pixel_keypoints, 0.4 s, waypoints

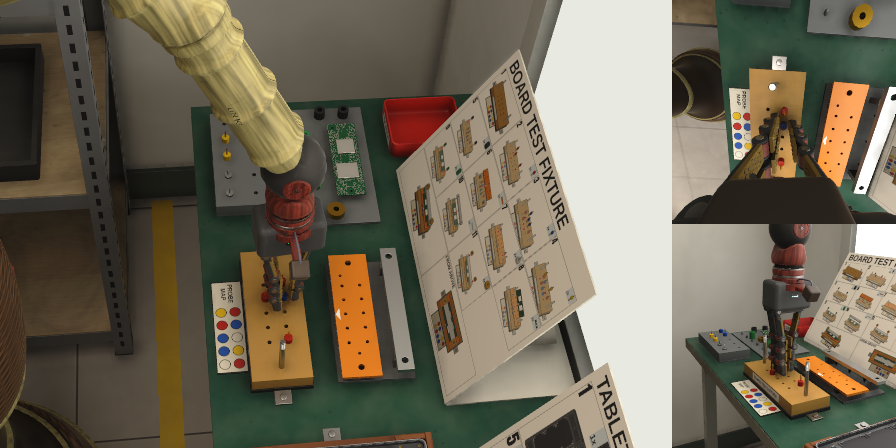R -73 94 1592, -8 60 80, 97 -14 20, 14. Camera 1386, 7 -60 -80

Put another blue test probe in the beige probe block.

R452493480
